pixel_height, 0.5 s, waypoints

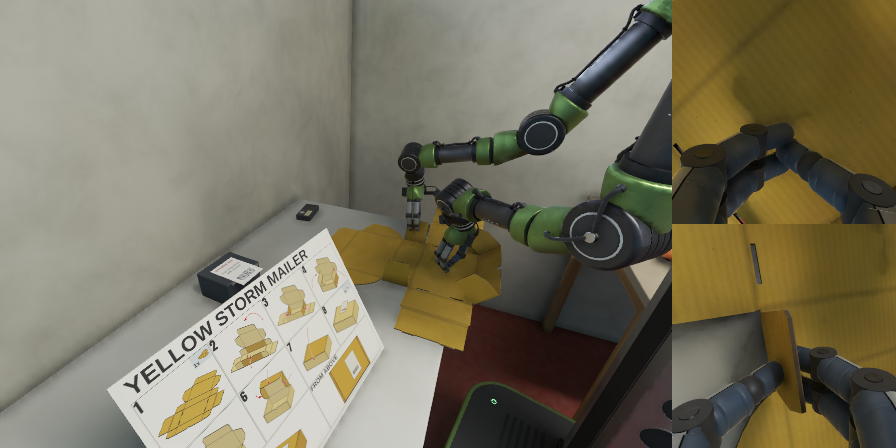R 268 524 947, -1 91 -41, -45 -37 -81, 0, tips 0 -8 145, 12 8 146, -12 8 146. L 318 545 749, -18 98 6, 93 15 34, 0, tips 0 3 144, 12 -2 146, -12 -2 146. Base. Camera 582, 0 48 88, 100 0 0

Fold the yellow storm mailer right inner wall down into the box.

R415225060502500503500t500518490i500485492m500484492 L444272011500489496500t500501500i500500501m500500500 B500500500
